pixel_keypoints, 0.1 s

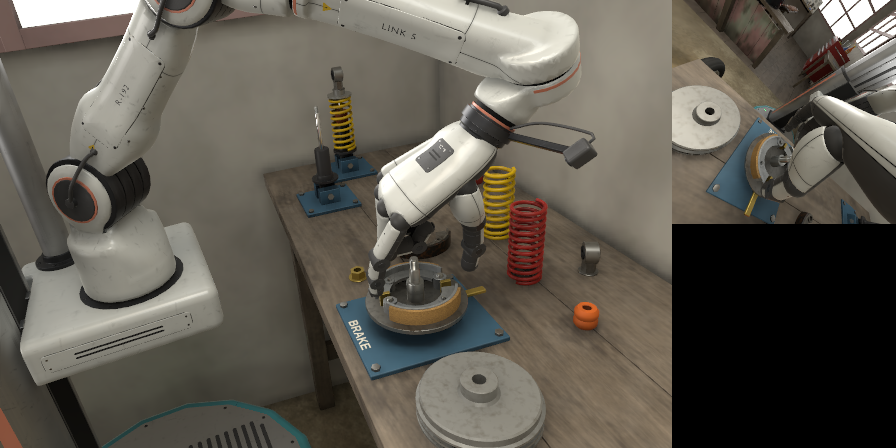R 115 63 700, 6 78 62, -95 23 -20, 77, tips 21 -1 177, 21 133 178, 9 62 106, -14 57 94, -30 56 84. Base. Camera 497, -11 -88 -46

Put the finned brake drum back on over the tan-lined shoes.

R596467485617565487563593481t500511500i500489500m500500500r500500500l500500500
